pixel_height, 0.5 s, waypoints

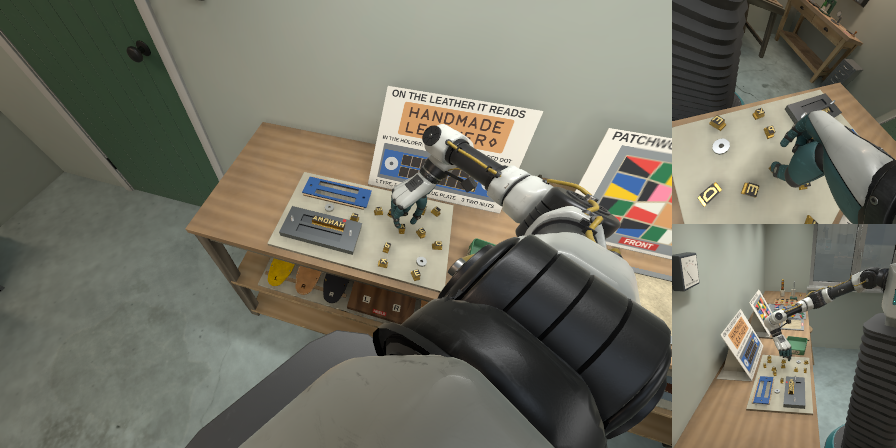R 189 658 467, 5 99 -16, -95 0 -31, 15, tips 15 26 124, 15 68 126, 6 44 74, -10 40 66, -21 39 59. Base. Head -38 55. Camera 739, 0 82 57, 100 0 0

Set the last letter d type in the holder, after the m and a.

R440229062475545498499t500500500i500500500m500500500r500500499l500500500 B500500500
